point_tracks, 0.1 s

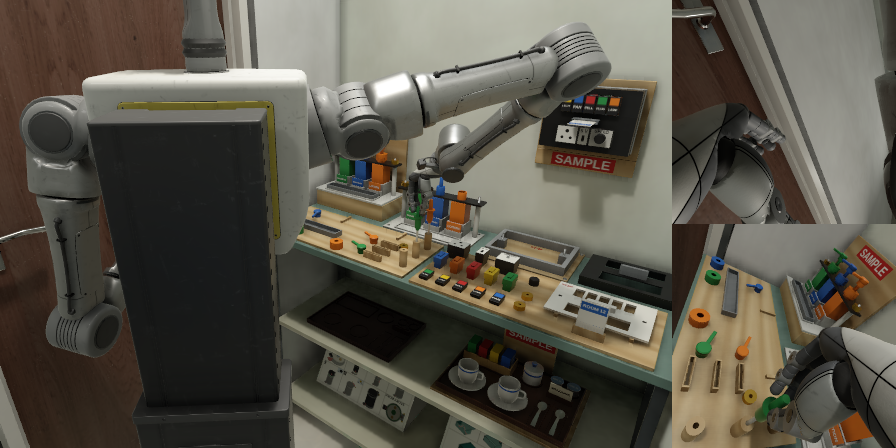R 231 -42 1261, 0 92 39, -36 -36 86, 14, tips 16 36 135, 26 66 136, 7 66 136, -11 43 71. L -528 -183 875, -32 -71 -63, 93 -35 -8, 104, tips 9 10 133, 25 -112 135, 6 -113 135, -11 -113 131. Base. Camera 612, 0 -92 -39
0: (421.4, 166.0, 1.215)
1: (421.5, 209.9, 1.246)
2: (415.2, 205.9, 1.276)
3: (0.016, 0.036, 0.135)
4: (0.026, 0.066, 0.136)
5: (0.007, 0.066, 0.136)
6: (-0.011, 0.043, 0.071)
10: (101.0, 176.4, 0.950)
11: (89.5, 116.5, 0.869)
12: (32.7, 139.8, 0.880)
13: (0.009, 0.010, 0.133)
14: (0.025, -0.112, 0.135)
15: (0.006, -0.113, 0.135)
16: (-0.011, -0.113, 0.131)
base: (0.000, 0.000, 0.000)

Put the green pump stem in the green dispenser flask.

0: (421.2, 167.7, 1.217)
1: (420.4, 211.0, 1.252)
2: (415.6, 207.9, 1.275)
3: (0.017, 0.041, 0.134)
4: (0.025, 0.062, 0.135)
5: (0.007, 0.062, 0.136)
10: (100.9, 176.5, 0.950)
11: (89.4, 116.5, 0.869)
12: (32.7, 139.9, 0.880)
